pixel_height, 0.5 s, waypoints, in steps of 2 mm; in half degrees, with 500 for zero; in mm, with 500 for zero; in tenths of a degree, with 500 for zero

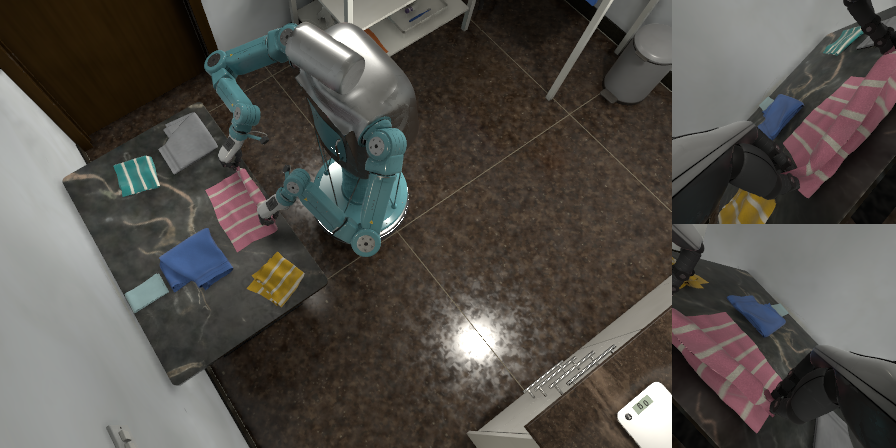R -402 1554 838, -3 100 -3, -77 -4 -64, 0, tips 14 37 125, 20 50 125, 4 44 125. L -265 1572 646, -4 100 -2, 88 4 47, 0, tips 15 -36 125, 21 -50 126, 4 -51 125. Base. Camera 2409, -3 93 37, 100 3 0

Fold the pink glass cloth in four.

R226168425504502495500t502511497i499492498m500499499 L262221418503501494500t501486496i499507497m500503498 B500500500
